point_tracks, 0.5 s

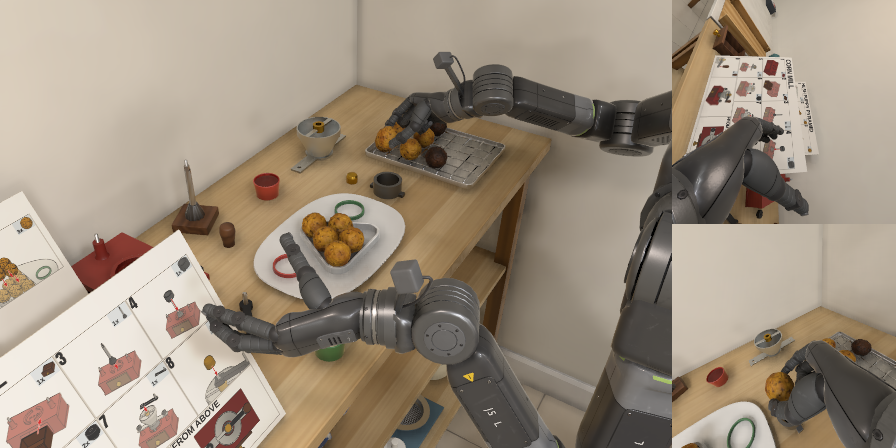R 107 -174 1289, -71 64 30, -17 -56 81, 26, tips 15 18 124, 15 72 125, 7 45 63, -10 42 56, -22 42 51. L -95 61 749, -70 -53 47, 69 -68 26, 96, tips 15 12 123, 21 -106 124, 4 -106 125, -13 -107 122, -28 -104 102. Base. Camera 772, -1 -80 -61
0: (436.6, 90.5, 1.254)
1: (393.0, 139.0, 1.271)
2: (387.4, 128.4, 1.308)
3: (0.015, 0.018, 0.124)
4: (0.015, 0.072, 0.125)
5: (0.007, 0.045, 0.063)
6: (-0.010, 0.042, 0.056)
7: (-0.022, 0.042, 0.051)
10: (324.7, 342.4, 0.692)
11: (287.0, 241.9, 0.764)
12: (213.0, 313.6, 0.734)
13: (0.015, 0.012, 0.123)
14: (0.021, -0.106, 0.124)
15: (0.004, -0.106, 0.125)
16: (-0.013, -0.107, 0.122)
17: (-0.028, -0.104, 0.102)
base: (0.000, 0.000, 0.000)

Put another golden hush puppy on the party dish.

0: (422.7, 138.3, 1.185)
1: (376.1, 187.5, 1.200)
2: (370.7, 178.8, 1.224)
3: (0.016, 0.030, 0.122)
4: (0.016, 0.061, 0.123)
5: (0.007, 0.044, 0.063)
6: (-0.011, 0.042, 0.057)
10: (324.5, 342.8, 0.692)
11: (286.8, 242.2, 0.764)
12: (212.8, 314.0, 0.734)
